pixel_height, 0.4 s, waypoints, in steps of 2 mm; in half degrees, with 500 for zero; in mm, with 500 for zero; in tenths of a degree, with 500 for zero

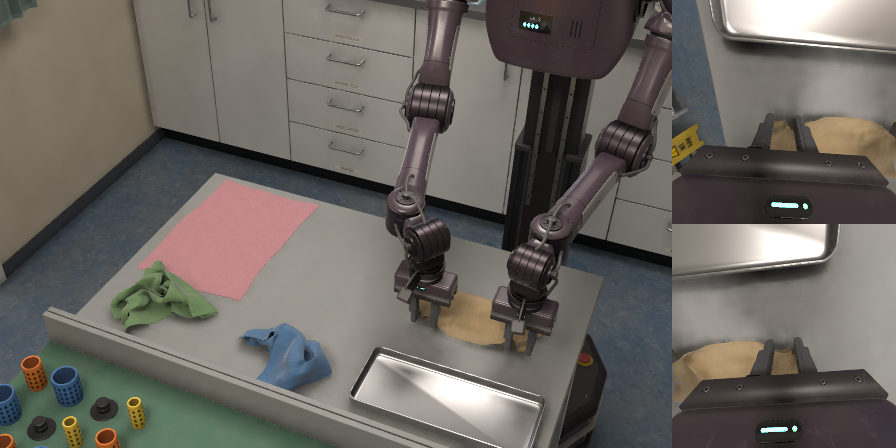R 157 1197 1219, 3 100 7, -91 0 41, 29. L 327 1196 1142, 3 100 7, -91 -1 42, 29. Base. Camera 2069, -1 62 78, 100 1 0

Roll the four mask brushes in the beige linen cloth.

R420305450493500503507 L523335451492500503507 B500500500
